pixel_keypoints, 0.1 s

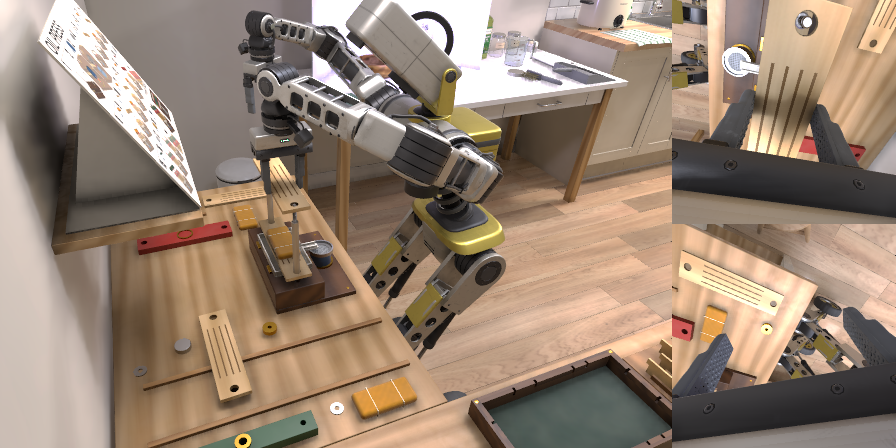R -199 -344 1367, -2 83 56, 53 -47 71, 110. L -106 -80 978, -2 83 56, -93 19 -31, 55. Base. Camera 1539, 2 -83 -56

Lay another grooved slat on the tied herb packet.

R426253500 L445374513432458514462450511 B500500500
